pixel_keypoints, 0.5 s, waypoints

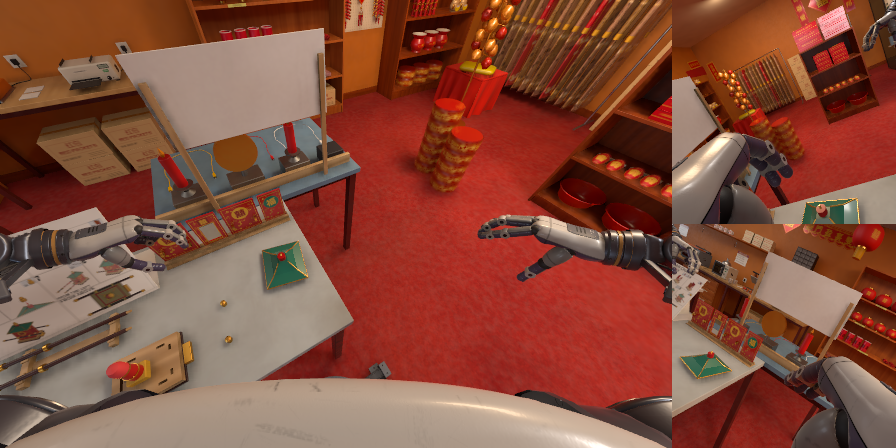R 351 64 469, -47 47 75, -64 -76 7, 96, tips 15 -12 123, 21 106 124, 4 106 125, -13 107 122, -28 104 102. L -350 63 471, 47 46 75, -65 76 -7, 52, tips 15 -14 124, 24 -81 125, 6 -80 125, -10 -40 66, -21 -39 59. Base. Head 0 51. Camera 1524, 0 -63 -78

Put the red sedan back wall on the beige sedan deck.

R738506499685576501646513501t500500500i500500500m500500500r500500500l500500500 L286490565340541561356514567t500488500i500512500m500512500r500500500l500500500 B500501500 E501500
